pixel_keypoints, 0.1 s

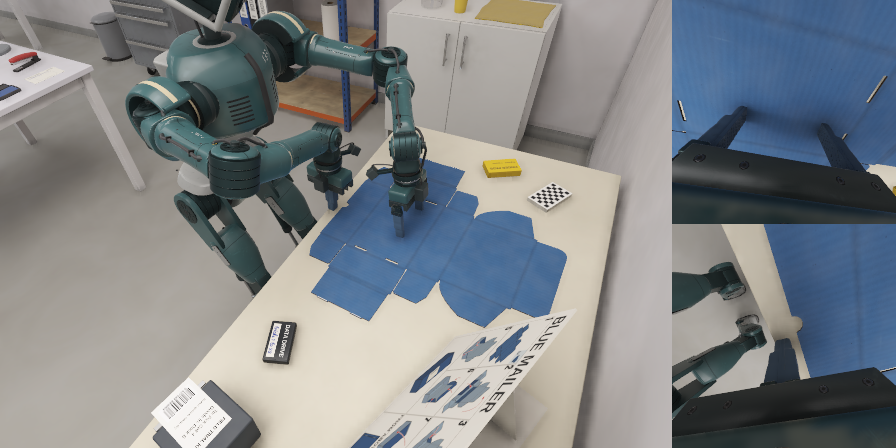R -9 -51 1110, 7 71 70, 79 38 -47, 0. L 185 -14 1051, 16 74 65, 54 -62 57, 99. Base. Camera 762, -6 -70 -71

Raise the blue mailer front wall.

R493419503494471503500475503 L570440510582473512561520509 B500500500
